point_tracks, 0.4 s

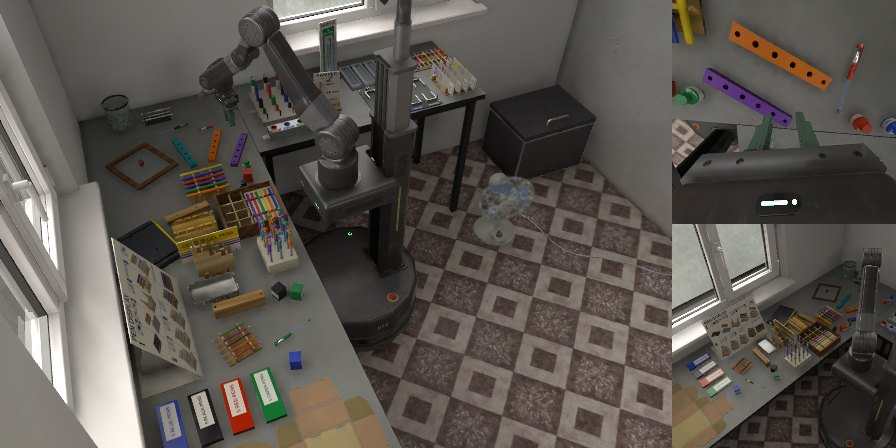R -417 -406 2354, 2 70 72, -53 -60 60, 33. Base. Camera 1514, -2 -69 -72
0: (224.3, 93.7, 2.267)
1: (231.8, 123.0, 2.338)
2: (226.1, 116.3, 2.369)
base: (0.000, 0.000, 0.000)

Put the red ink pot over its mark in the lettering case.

0: (223.4, 78.3, 2.340)
1: (231.1, 107.1, 2.411)
2: (225.0, 101.0, 2.441)
